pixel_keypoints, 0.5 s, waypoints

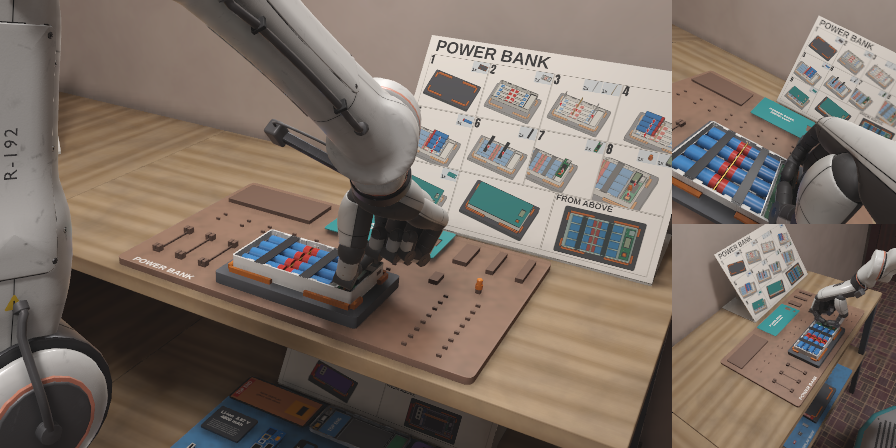R 27 69 1001, -22 83 50, 49 -35 80, 0, tips 25 54 151, 27 79 153, 9 63 92, -14 59 82, -31 58 75. Camera 527, 4 -90 -43

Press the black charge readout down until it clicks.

R542468502515592502522583502t499498503i499503503m500499506r500499505l501498505
